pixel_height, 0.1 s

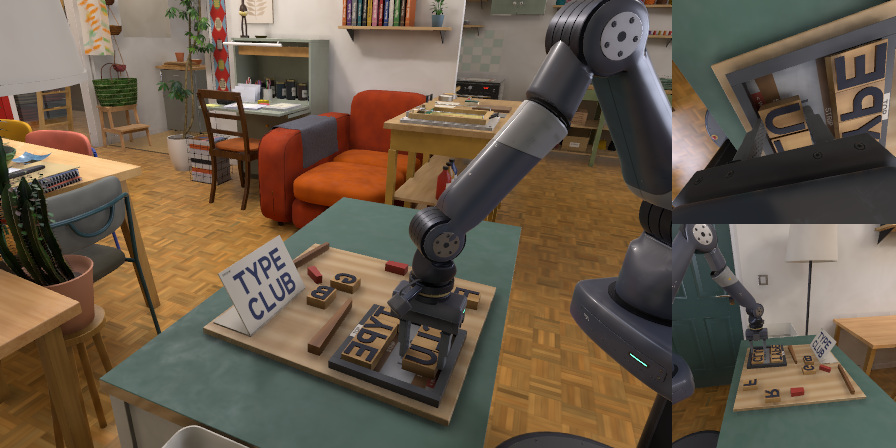R 158 495 614, 0 100 0, -89 0 46, 55. Base. Camera 540, 1 39 92, 100 -2 0

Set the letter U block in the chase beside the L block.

R421354043500500500510
